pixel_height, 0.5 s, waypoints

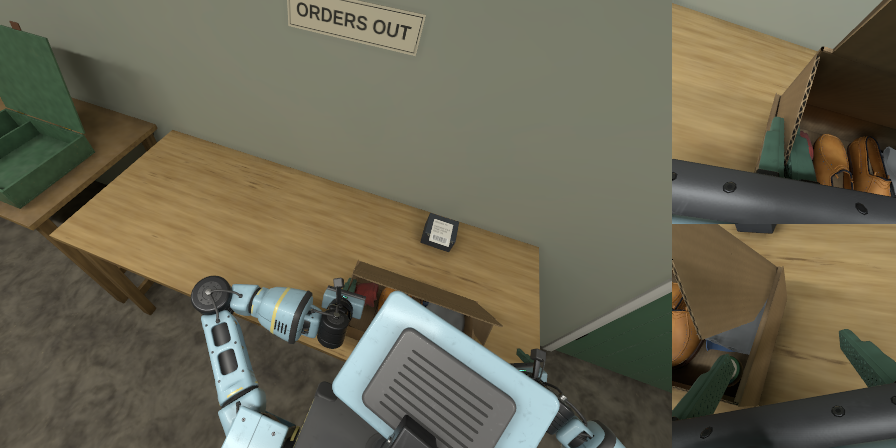R 515 914 258, 2 67 74, 100 -7 3, 108. L 102 883 450, 29 47 84, 95 -4 -31, 3. Base. Camera 1071, 5 79 61, 100 -6 0

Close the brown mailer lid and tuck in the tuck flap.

R500349169516467489500 L350282185499499500501 B500500500
